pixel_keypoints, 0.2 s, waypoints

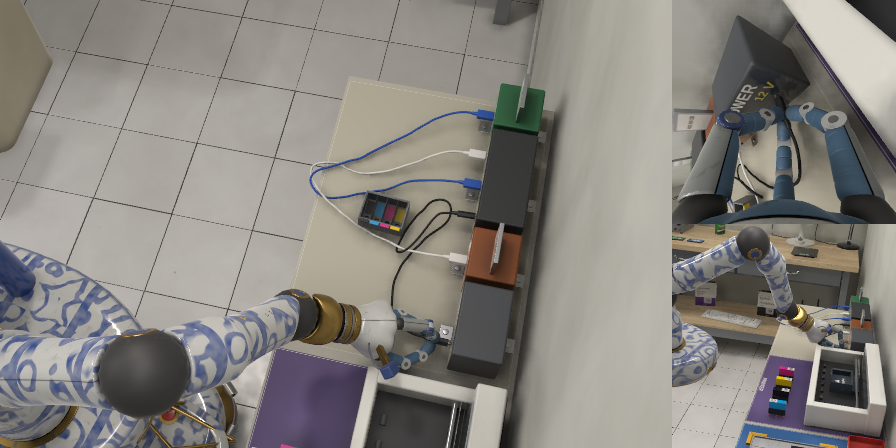R 150 183 1301, 85 20 48, -52 38 76, 5, tips 0 -9 143, 10 6 144, -10 6 144. Base. Camera 1303, -4 -43 -90

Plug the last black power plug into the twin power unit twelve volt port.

R533656501602669499589676503t500516490i475485480m525485481 B500500500
